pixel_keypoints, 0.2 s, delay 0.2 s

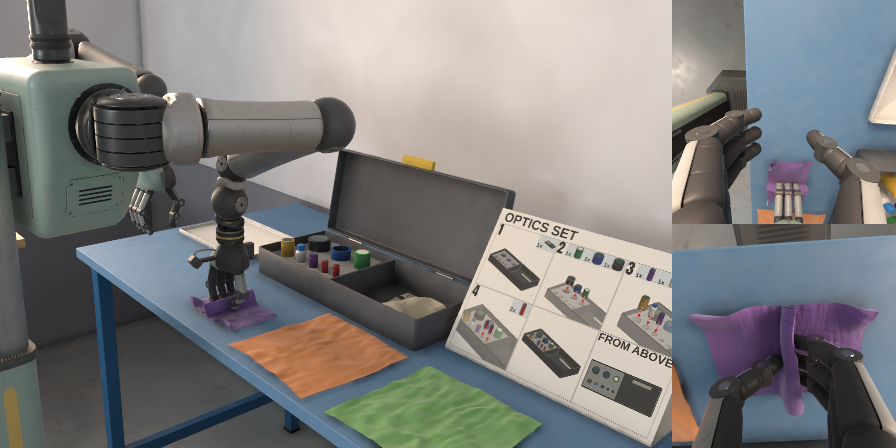R -229 175 1521, -3 95 30, -66 -25 71, 6, tips 0 -9 141, 23 15 145, 0 14 145, -23 15 145. L -423 -2 1657, -2 95 30, 76 -18 63, 52, tips 0 36 145, 23 -34 147, 0 -34 147, -23 -34 147. Base. Camera 647, 2 -95 -30

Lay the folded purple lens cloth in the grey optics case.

R395541498398620499394616496t500504499i500495499m500496499r500496499 L321424500338493501309501499t500500500i500500500m500500500r500500500 B500500500
